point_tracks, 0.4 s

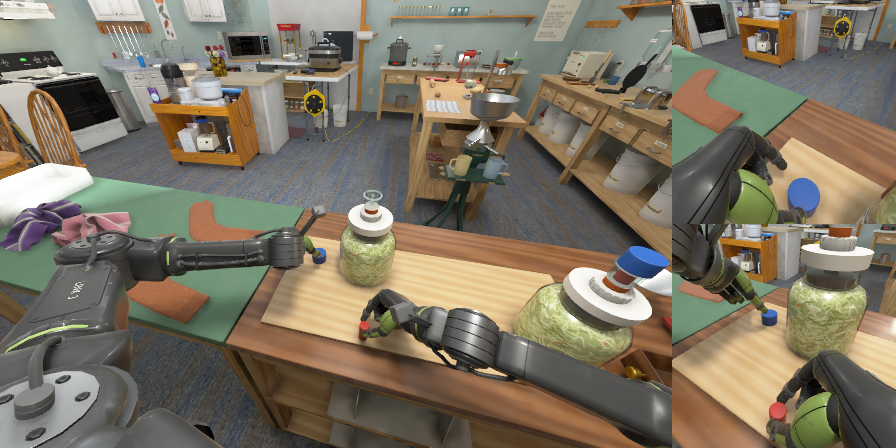R 65 215 522, -56 65 51, -2 -63 78, 8, tips 15 29 124, 16 61 125, 6 43 74, -10 40 65, -21 39 59. L -70 68 690, 44 40 80, 65 47 -59, 29, tips 15 -16 124, 15 -77 126, 7 -44 74, -10 -40 66, -21 -39 59. Base. Camera 558, 0 -78 -63
0: (405.2, 295.4, 0.460)
1: (366.2, 329.4, 0.511)
2: (364.7, 317.1, 0.532)
3: (0.015, 0.029, 0.124)
4: (0.016, 0.061, 0.125)
5: (0.006, 0.043, 0.074)
6: (-0.010, 0.040, 0.065)
7: (-0.021, 0.039, 0.059)
10: (284.7, 231.2, 0.593)
11: (315.6, 251.6, 0.675)
12: (305.3, 242.5, 0.704)
13: (0.015, -0.016, 0.124)
14: (0.015, -0.077, 0.126)
15: (0.007, -0.044, 0.074)
16: (-0.010, -0.040, 0.066)
17: (-0.021, -0.039, 0.059)
base: (0.000, 0.000, 0.000)

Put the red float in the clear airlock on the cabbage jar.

0: (405.3, 294.1, 0.458)
1: (365.9, 326.6, 0.512)
2: (364.9, 317.7, 0.528)
3: (0.016, 0.042, 0.121)
4: (0.018, 0.051, 0.122)
5: (0.006, 0.044, 0.069)
6: (-0.010, 0.040, 0.061)
7: (-0.020, 0.039, 0.056)
10: (284.7, 231.2, 0.593)
11: (315.6, 251.6, 0.675)
12: (305.4, 242.5, 0.704)
